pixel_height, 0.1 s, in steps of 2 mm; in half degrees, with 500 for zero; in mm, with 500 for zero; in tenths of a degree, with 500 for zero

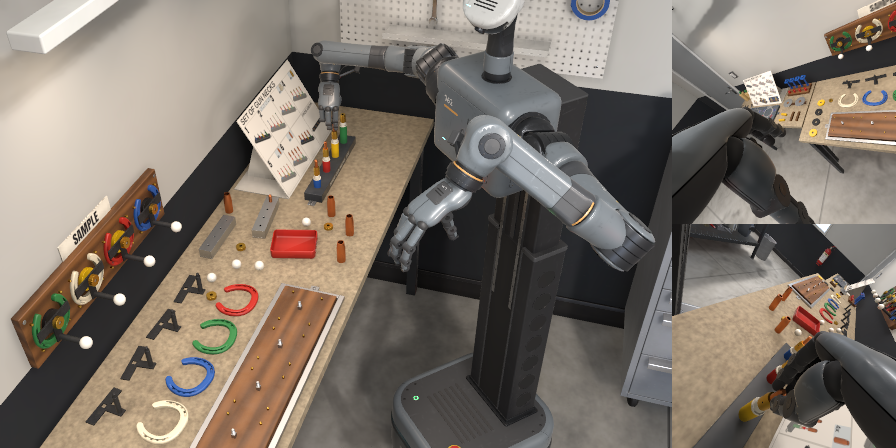R -48 1305 2148, 1 100 0, -14 0 -99, 5, tips 17 35 124, 24 56 125, 6 56 125, -13 40 66. L 130 887 1044, 0 100 0, 90 0 44, 96, tips 17 13 122, 29 -106 123, 6 -107 125, -18 -107 121. Base. Camera 2318, -2 63 78, 100 3 0

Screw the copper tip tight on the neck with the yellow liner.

R333123507500462500495t500504499i500497499m500498499r500500500 L424243715 B500500500
